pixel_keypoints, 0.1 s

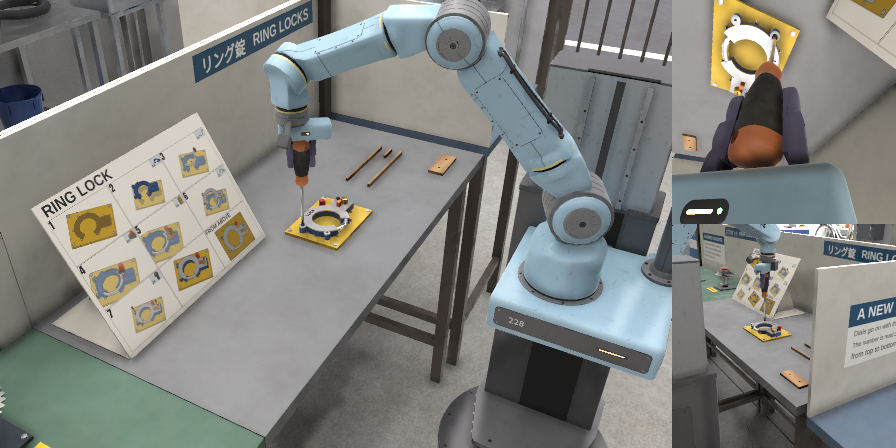R -87 -128 1360, 0 85 52, -99 5 -9, 33. Camera 1679, 0 -83 -55

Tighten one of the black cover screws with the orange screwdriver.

R455325503467407500446406504
